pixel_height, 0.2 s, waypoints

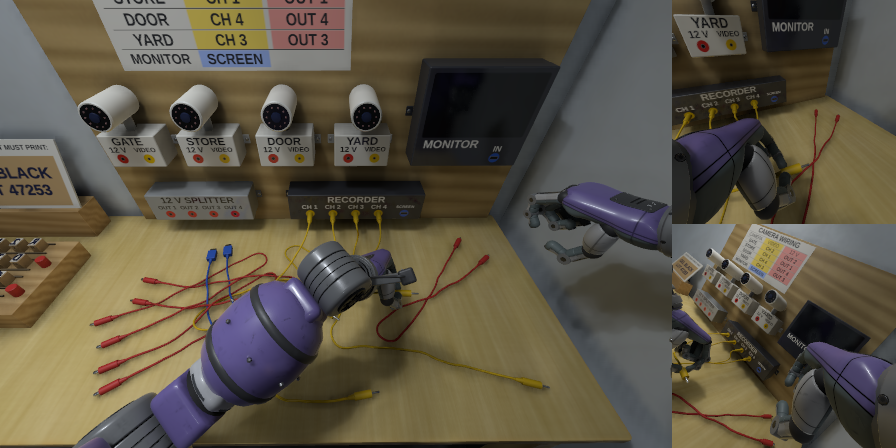R 309 306 305, -18 92 36, -40 -40 82, 13, tips 17 27 107, 17 66 108, 6 44 74, -10 40 66. L 114 448 298, 49 87 -8, -8 -5 -100, 1, tips 18 -33 107, 19 -54 110, 7 -45 63, -10 -43 56. Base. Head 0 43. Camera 515, 0 68 74, 100 0 0

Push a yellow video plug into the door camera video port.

R537236208500501500499t500500500i500500500m500500500r500500499 L376266107471463477501t500494497i502508496m500500501r500500500 B500500500
